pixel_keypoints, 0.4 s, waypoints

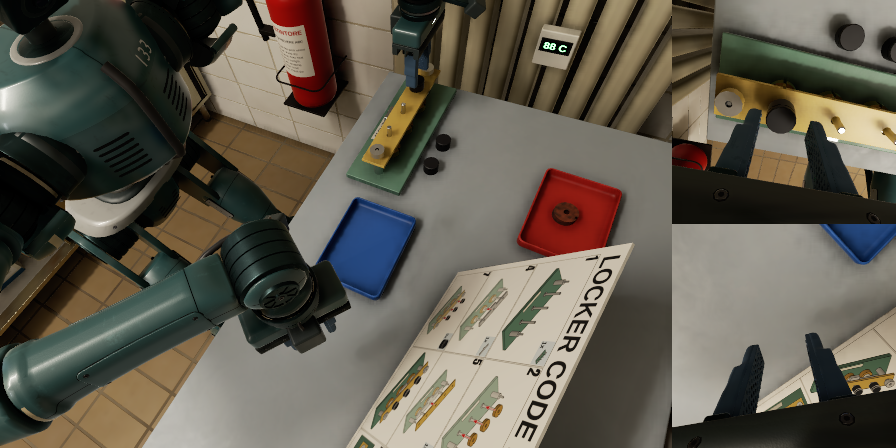R -31 137 542, 14 49 86, 89 -44 10, 38. L 148 -278 774, 13 50 86, -48 79 -38, 40. Base. Camera 655, -14 -49 -86

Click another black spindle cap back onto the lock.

R453610500 L604223466592328470605294471 B500500500
